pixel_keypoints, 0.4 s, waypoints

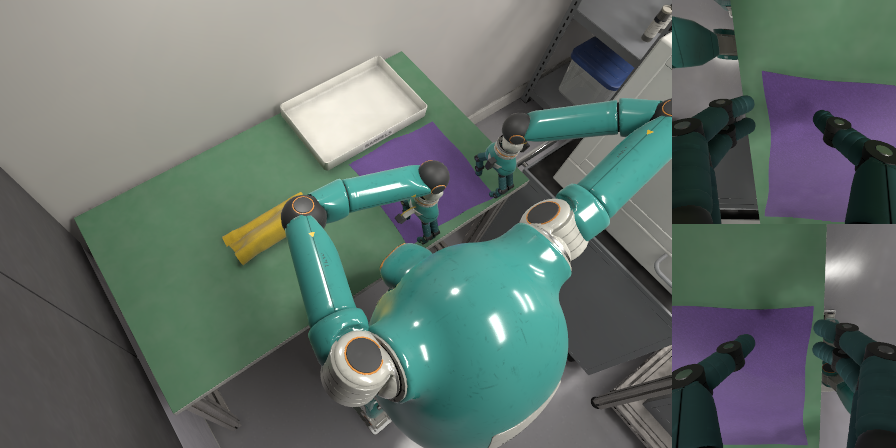R 415 -116 1357, -3 44 90, 52 77 -37, 54, tips 0 -36 145, 12 35 147, -12 35 146. L 207 5 1290, -1 46 89, -53 -76 38, 54, tips 0 36 146, 12 -35 147, -12 -35 147. Base. Camera 1201, 2 -45 -89

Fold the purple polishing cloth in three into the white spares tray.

R657413522635435520652464519t500500500i500500500m500500500 L581475527566492526584526523t500500500i500500499m500500499 B500500500
